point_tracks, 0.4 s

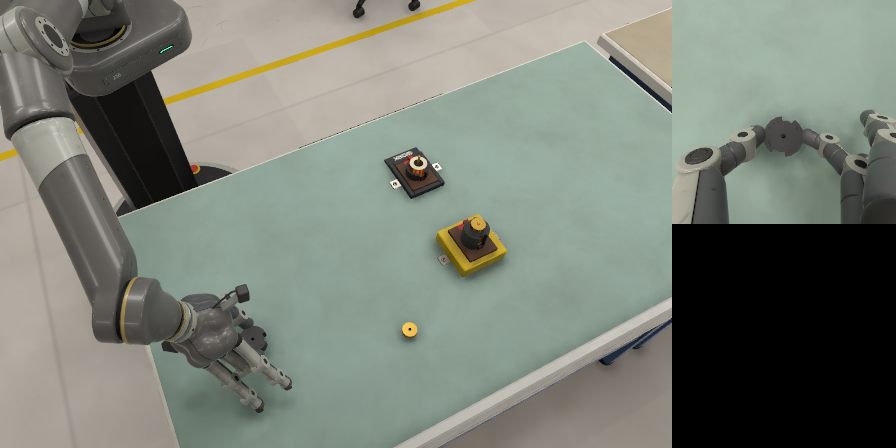R -152 204 913, 44 33 84, 41 76 -51, 43, tips 0 -35 175, 30 100 174, 0 31 177, -30 108 171. Base. Camera 912, -3 -55 -84
0: (205.3, 327.7, 0.813)
1: (243.7, 323.1, 0.929)
2: (255.1, 354.1, 0.897)
3: (0.000, -0.035, 0.175)
4: (0.030, 0.100, 0.174)
5: (0.000, 0.031, 0.177)
6: (-0.030, 0.108, 0.171)
base: (0.000, 0.000, 0.000)

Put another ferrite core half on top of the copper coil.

0: (242.8, 274.3, 0.835)
1: (280.5, 283.6, 0.944)
2: (285.2, 307.2, 0.918)
3: (0.000, -0.011, 0.168)
4: (0.030, 0.095, 0.176)
5: (0.000, -0.005, 0.163)
6: (-0.030, 0.105, 0.172)
